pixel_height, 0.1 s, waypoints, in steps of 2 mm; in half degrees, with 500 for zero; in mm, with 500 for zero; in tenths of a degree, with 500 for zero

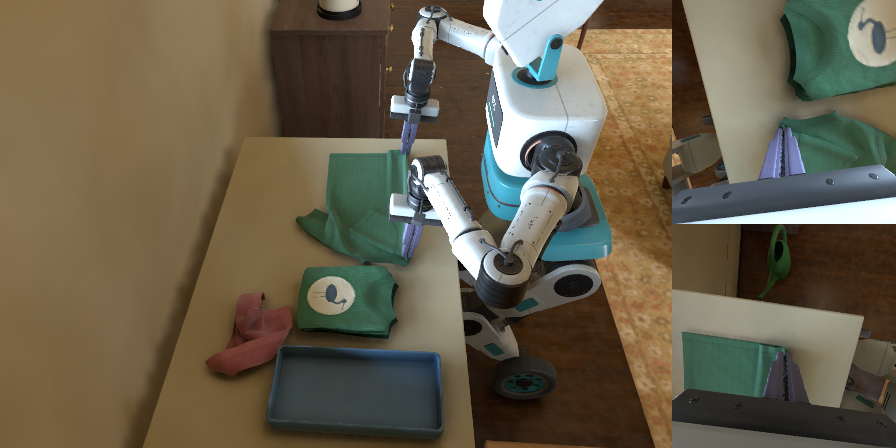R 160 1007 1276, -12 99 1, 99 12 -8, 3. L 129 1007 878, -12 99 1, -99 -12 7, 3. Base. Camera 1790, -3 72 70, 100 5 0

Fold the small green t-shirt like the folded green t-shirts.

R406150388500500499497 L408251388499500498497 B500500500
